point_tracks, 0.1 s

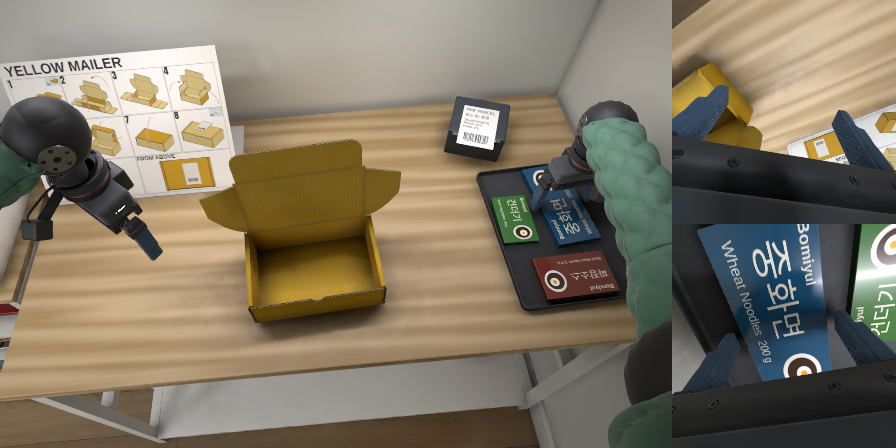R 462 -51 953, 4 53 85, -98 18 -6, 100. L -316 11 703, 5 53 85, -81 -48 34, 110. Base. Camera 832, -4 -53 -85
0: (584.8, 160.5, 0.851)
1: (588.4, 193.0, 0.957)
2: (532.5, 203.1, 0.950)
10: (86.1, 182.4, 0.601)
11: (98.7, 210.1, 0.725)
12: (154.9, 251.8, 0.681)
base: (0.000, 0.000, 0.000)

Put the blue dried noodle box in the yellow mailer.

0: (582.7, 164.4, 0.859)
1: (586.7, 196.1, 0.964)
2: (531.2, 206.2, 0.958)
10: (85.8, 182.8, 0.600)
11: (98.5, 210.4, 0.725)
12: (154.7, 252.2, 0.680)
